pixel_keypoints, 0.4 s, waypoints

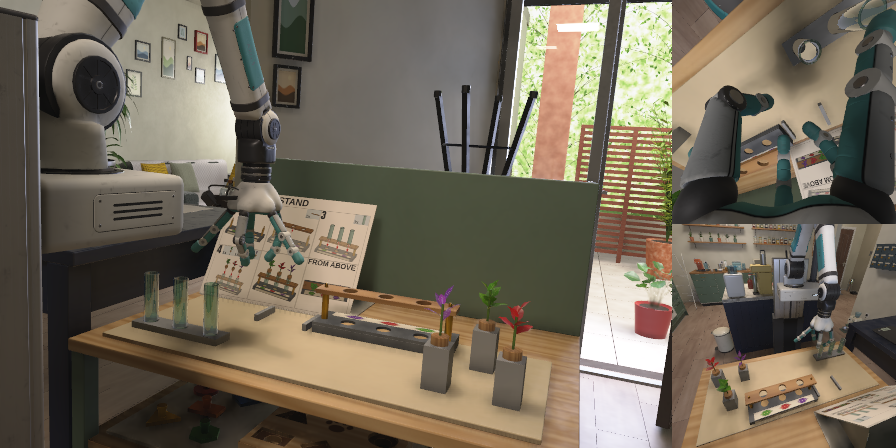R -164 64 1125, -5 99 15, 31 -13 94, 50, tips 0 -33 146, 109 -35 133, 19 27 146, -20 26 146, -112 -36 130. Base. Camera 1282, 6 -99 -15

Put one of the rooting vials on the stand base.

R379468490369563491386554487t500500500i504499496m501500501r500500500l499500499 B500500500
